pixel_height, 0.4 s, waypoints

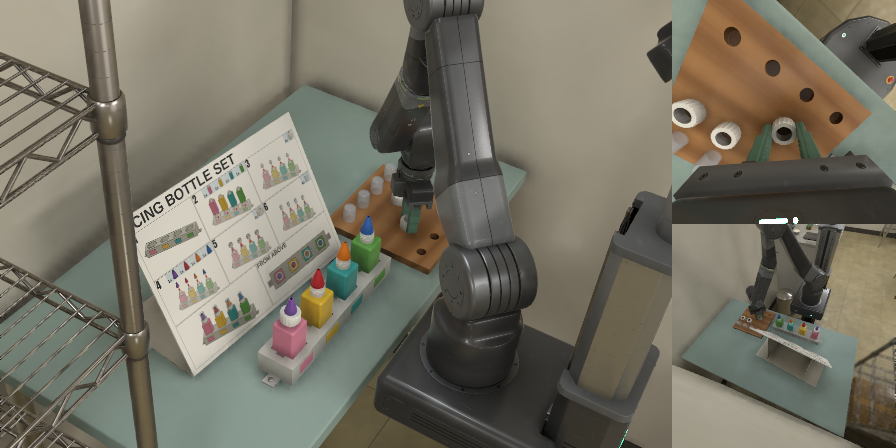R 223 1209 1419, 0 100 0, 17 0 -98, 34. Base. Camera 1242, 4 65 76, 100 -6 0

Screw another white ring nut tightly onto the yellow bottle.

R409210059500500500490 B500500500
